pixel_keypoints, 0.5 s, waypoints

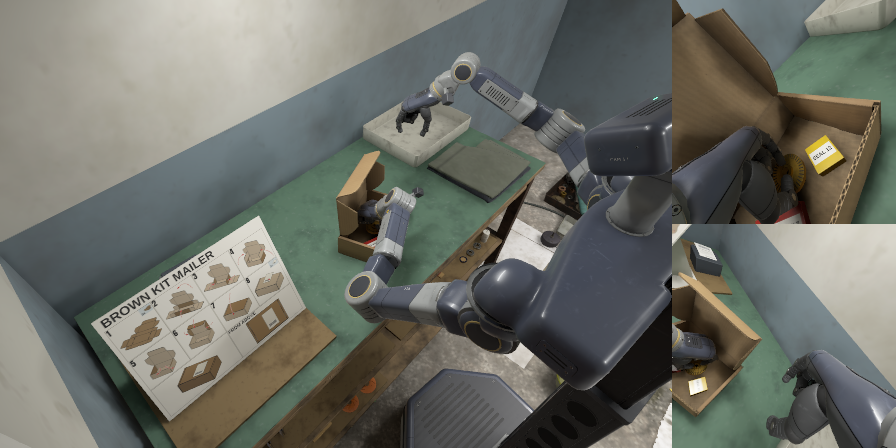R 229 -283 1238, 1 67 74, -96 -21 20, 34, tips 14 13 124, 15 80 125, 6 44 74, -10 40 66, -22 39 60. L 122 8 1325, 1 68 74, 58 60 -56, 7, tips 18 -31 107, 18 -61 109, 7 -45 63, -10 -43 56, -22 -42 51. Base. Camera 1840, -1 -67 -74

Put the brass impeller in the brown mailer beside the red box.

R579306500581362501566357499t500501500i500500500m500500499r500500500l500500500 L538468509538509511535504506t500499499i500502499m500500500r500500500l500500500 B500500500
